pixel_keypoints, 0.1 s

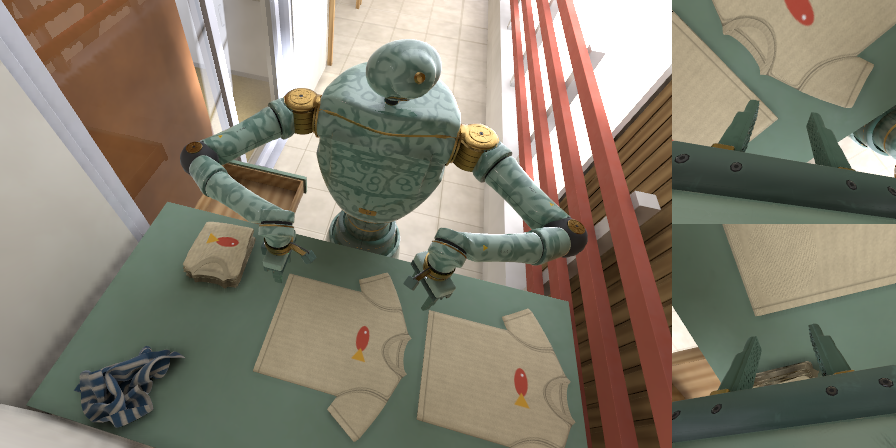R -145 121 965, -6 58 81, -26 77 -58, 55. L 215 182 911, -13 63 76, -36 -75 56, 55. Base. Camera 1811, 5 -57 -82

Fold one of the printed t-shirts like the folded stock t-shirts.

R443533509 L592574514572590515583628514 B500500500
